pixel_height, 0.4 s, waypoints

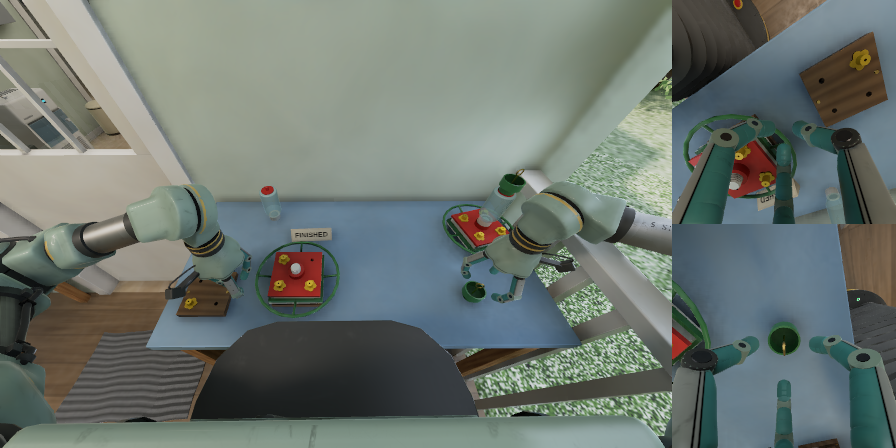R 363 505 262, 0 100 0, -77 0 -63, 65, tips 0 -40 147, 35 20 147, -35 20 147. L -231 488 246, 1 100 0, -100 1 0, 24, tips 0 20 146, 17 -10 146, -18 -10 147. Base. Camera 598, 0 75 66, 100 0 0

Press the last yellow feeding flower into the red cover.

R485279094500500500501t500500500i500500500m500500500 L185296059499505500501i500500500m501500500 B500500500
